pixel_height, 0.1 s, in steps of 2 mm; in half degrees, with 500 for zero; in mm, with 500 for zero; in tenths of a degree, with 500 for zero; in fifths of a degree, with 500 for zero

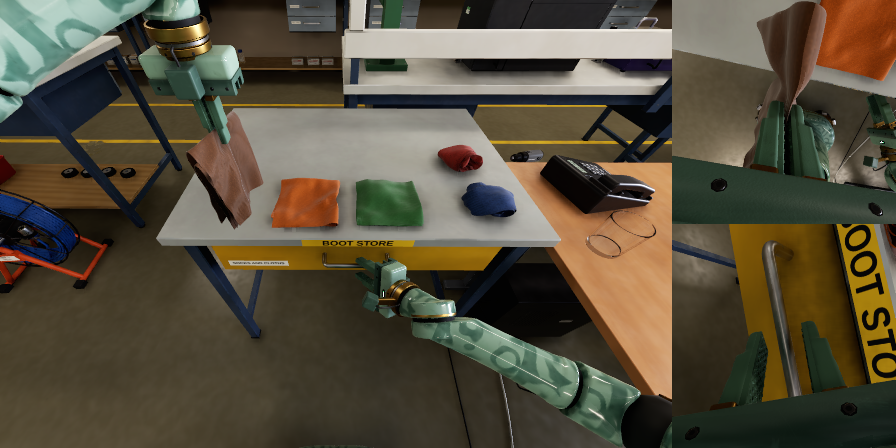R 61 536 327, -53 42 74, 0 -87 50, 30. L -192 220 390, 0 100 4, 100 0 -1, 3. Base. Head 0 49. Camera 1261, 0 75 66, 100 0 0

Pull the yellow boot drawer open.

R357265360500500500500 L219134520500500500497 B500500500 E500500
